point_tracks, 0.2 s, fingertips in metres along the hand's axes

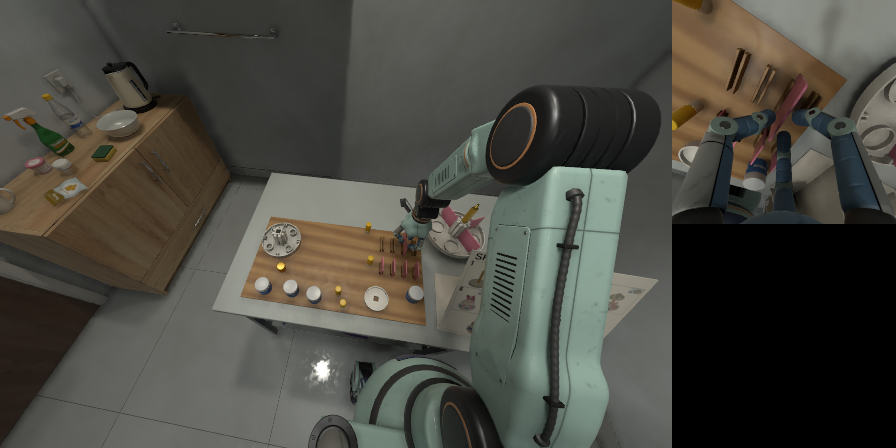R 257 61 800, 0 56 83, 99 13 -9, 22, tips 0 -20 147, 16 10 146, -16 9 146. Base. Camera 1559, 0 -56 -83
0: (417.2, 220.9, 0.701)
1: (401.0, 239.2, 0.802)
2: (413.1, 240.7, 0.799)
3 thumb: (0.000, -0.020, 0.147)
4 index: (0.016, 0.010, 0.146)
5 middle: (-0.016, 0.009, 0.146)
base: (0.000, 0.000, 0.000)

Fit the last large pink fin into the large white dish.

0: (416.5, 222.3, 0.707)
1: (400.4, 240.1, 0.808)
2: (412.7, 241.7, 0.804)
4 index: (0.017, 0.010, 0.146)
5 middle: (-0.017, 0.010, 0.146)
